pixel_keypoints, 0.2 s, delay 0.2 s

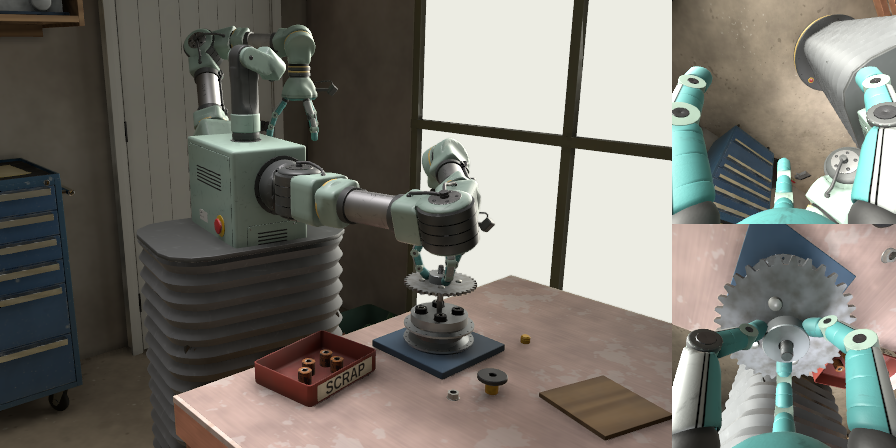R 219 105 1409, 0 97 24, -77 15 -62, 41, tips 0 -27 146, 26 14 146, -25 15 146. L -99 -251 1854, 0 97 26, 51 22 -83, 142, tips 0 82 147, 71 -41 147, -71 -41 147. Base. Camera 636, 0 -97 -26

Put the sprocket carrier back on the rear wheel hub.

R605512506610592503595599510t500529484i461480473m537482476 L463296500 B500500500
